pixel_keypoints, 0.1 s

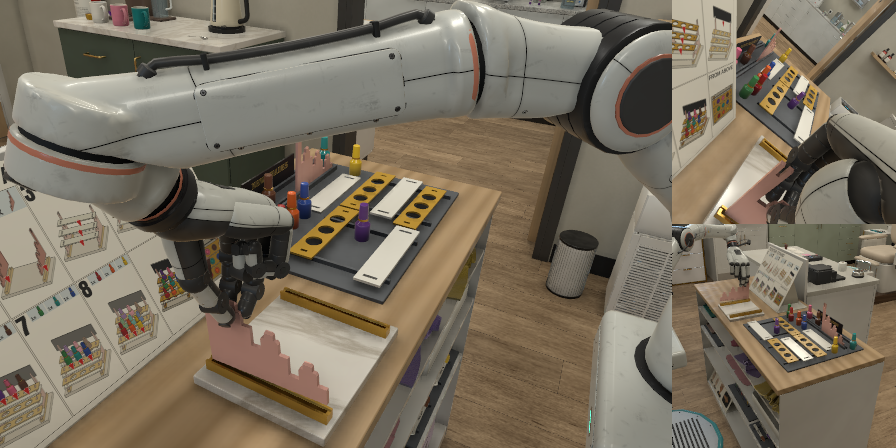R -122 94 601, 5 86 51, 44 -48 76, 0, tips 21 56 176, 33 77 178, 9 76 178, -14 61 79, -31 59 73. Base. Camera 509, 4 -87 -49

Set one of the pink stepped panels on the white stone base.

R377493505389633505399618504t502522492i498488495m499490495r500500500l501500501 B500500500
